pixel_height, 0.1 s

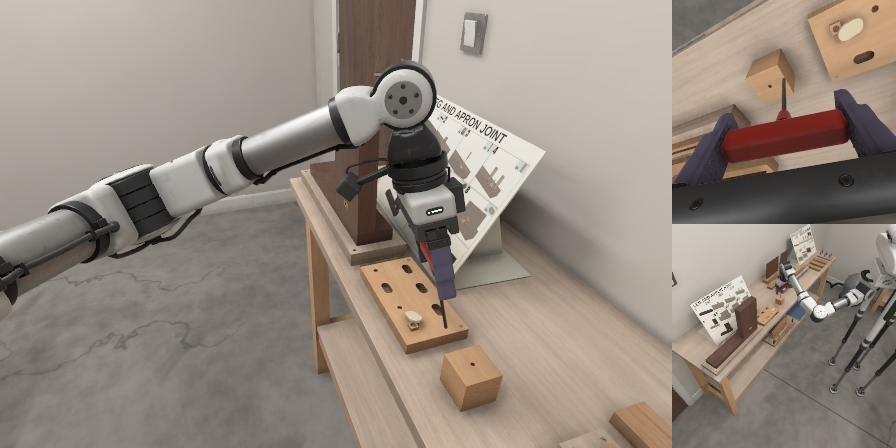R 124 322 418, 23 97 -12, -5 14 99, 83. Base. Camera 507, -1 52 86, 100 2 0

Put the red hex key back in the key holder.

R469282186507483519487
